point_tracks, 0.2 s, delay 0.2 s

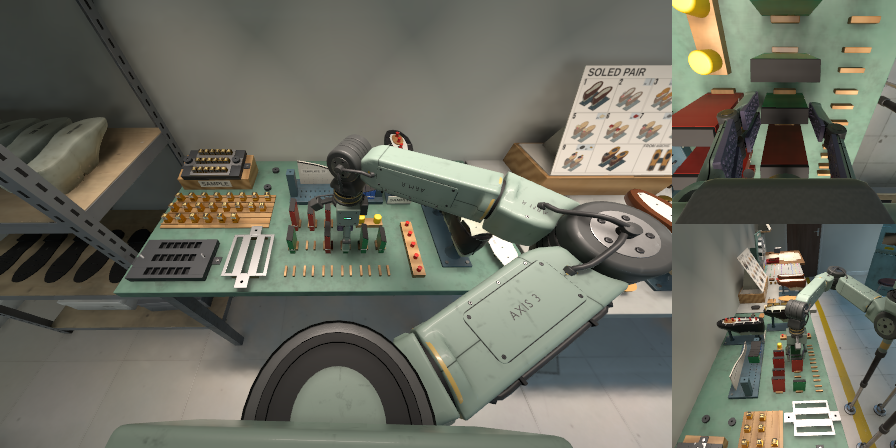R 26 32 614, 0 64 77, 1 77 -64, 58. Base. Head 1 50. Camera 543, 0 -64 -77
0: (346.3, 204.0, 0.522)
1: (344.1, 223.9, 0.639)
2: (345.0, 246.7, 0.590)
base: (0.000, 0.000, 0.000)
head: (0.020, 0.878)

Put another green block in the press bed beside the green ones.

0: (346.3, 205.3, 0.524)
1: (344.0, 224.7, 0.641)
2: (345.0, 247.5, 0.592)
